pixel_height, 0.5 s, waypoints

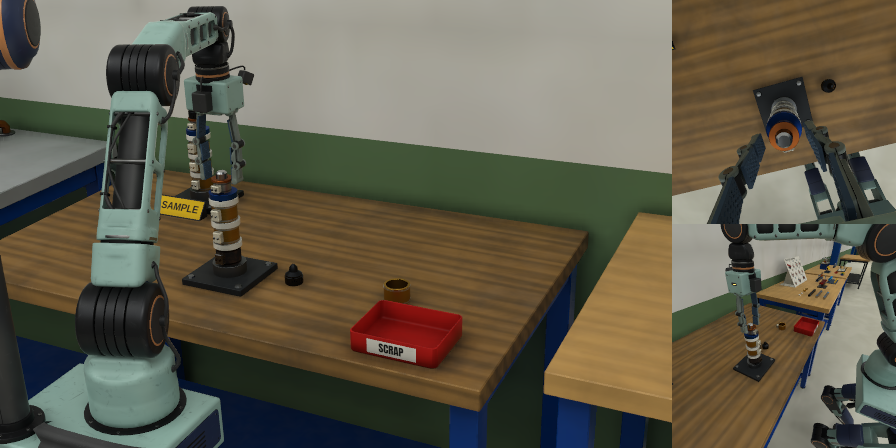R -246 590 1737, 0 100 0, 89 0 -46, 59. Base. Camera 818, -2 38 93, 100 4 0

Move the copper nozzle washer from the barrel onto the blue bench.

R220169228500500500477 B500500500
